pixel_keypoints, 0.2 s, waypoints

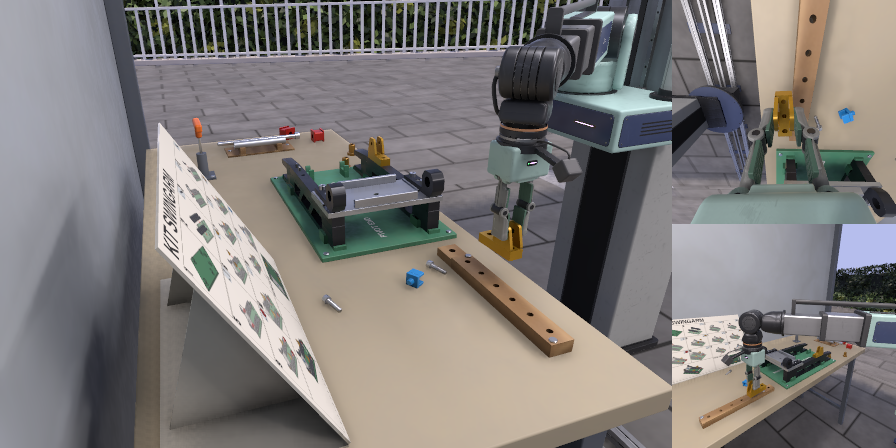R 267 4 767, 2 91 42, -92 18 -34, 24. Base. Camera 1237, -3 -90 -43

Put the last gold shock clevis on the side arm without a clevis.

R675334486671451480659452493 B500500500
